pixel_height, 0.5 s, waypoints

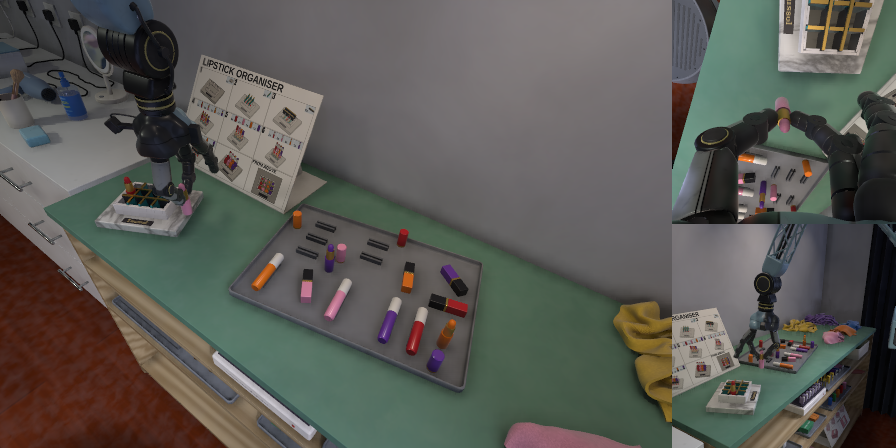R -282 445 602, 1 100 6, 12 -6 99, 11, tips 0 -19 176, 30 95 177, 0 16 178, -30 95 176. Camera 581, 5 65 76, 100 -8 0

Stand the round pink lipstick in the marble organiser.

R132165129501501500489t500509497i500500500m500485494r500500500
